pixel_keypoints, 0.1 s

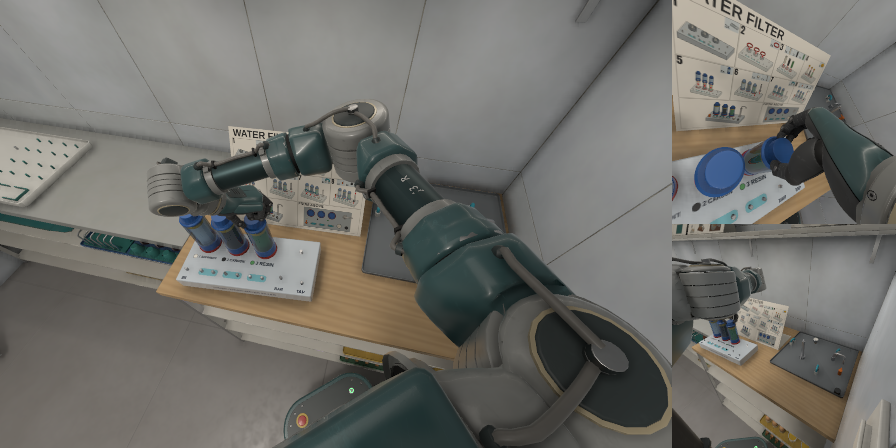R -207 -13 649, 0 55 83, 75 -54 37, 33, tips 15 23 124, 24 70 125, 6 71 125, -10 43 56, -22 42 51. Base. Head -27 56. Camera 740, 0 -56 -83

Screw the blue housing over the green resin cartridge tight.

R401440498409496502422484494t501511498i499495499m500494498r500500500l500500500 B500500500 E500500
